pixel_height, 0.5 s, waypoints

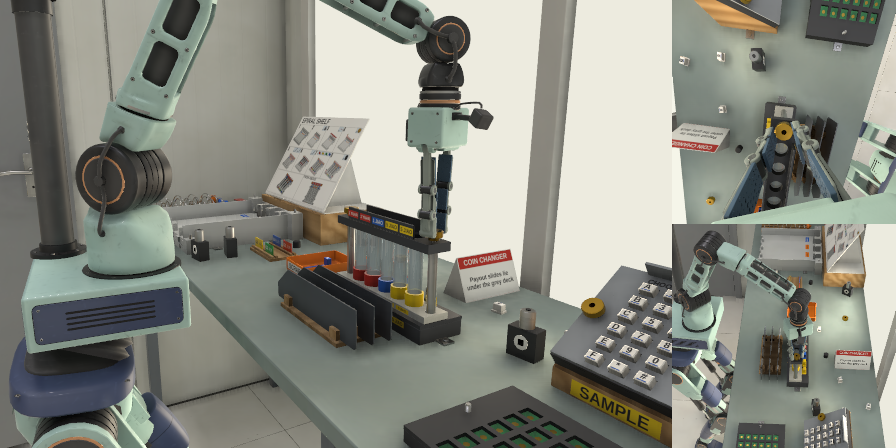R 161 180 847, 0 100 0, -61 0 -79, 28. Base. Camera 383, 0 21 98, 100 0 0

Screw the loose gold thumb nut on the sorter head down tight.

R433221203500561500472 B500500500
